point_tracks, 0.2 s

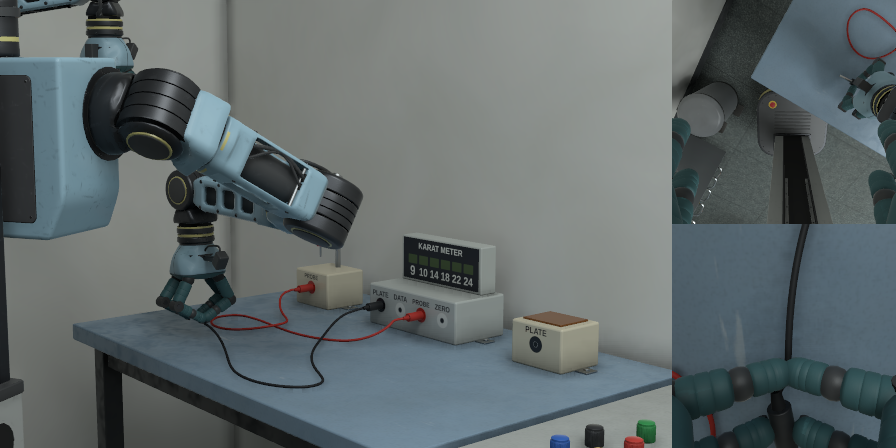R -219 164 1792, 4 100 9, -81 8 -57, 0, tips 19 -3 110, 19 7 111, -19 12 108, -19 -13 108. L -376 -172 1829, 0 99 14, 93 5 -36, 112, tips 19 66 131, 19 -66 131, -19 -66 131, -19 66 131. Base. Camera 435, 0 -99 -14
0: (195.6, 250.5, 1.781)
1: (204.6, 323.5, 1.797)
2: (193.6, 325.2, 1.786)
3: (0.019, -0.003, 0.110)
4: (0.019, 0.007, 0.111)
5: (-0.019, 0.012, 0.108)
6: (-0.019, -0.013, 0.108)
10: (104.1, 44.9, 1.812)
11: (141.3, 119.2, 1.805)
12: (72.5, 118.1, 1.852)
13: (0.019, 0.066, 0.131)
14: (0.019, -0.066, 0.131)
15: (-0.019, -0.066, 0.131)
16: (-0.019, 0.066, 0.131)
base: (0.000, 0.000, 0.000)

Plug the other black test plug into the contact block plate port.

0: (195.5, 246.5, 1.780)
1: (204.5, 319.6, 1.797)
2: (193.6, 321.2, 1.785)
3: (0.019, 0.003, 0.105)
4: (0.019, -0.003, 0.102)
5: (-0.019, 0.006, 0.104)
6: (-0.019, -0.006, 0.104)
10: (104.2, 44.9, 1.812)
11: (141.3, 119.3, 1.805)
12: (72.6, 118.1, 1.852)
